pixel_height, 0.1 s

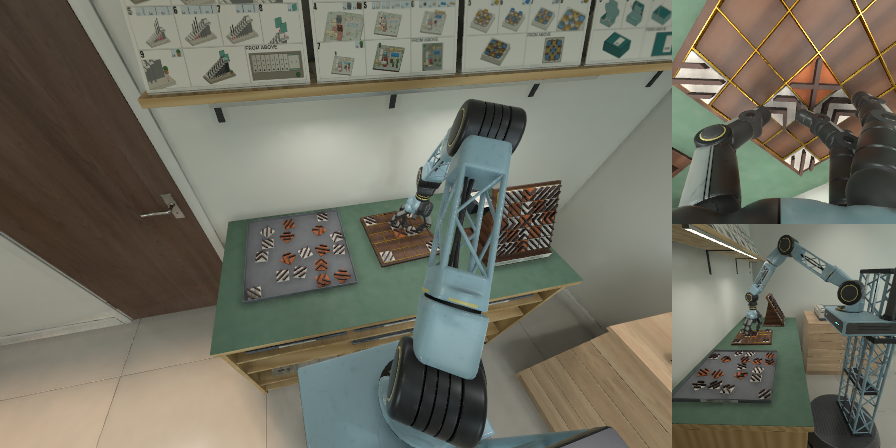R 364 866 792, -1 100 -2, -85 0 52, 33, tips 0 -30 176, 30 96 175, 0 26 178, -30 96 175. Base. Head -14 47. Camera 920, 0 73 68, 100 0 0

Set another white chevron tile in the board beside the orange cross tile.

R412225053500500500504t500497500i500522487m500504500r500522487 B500500500
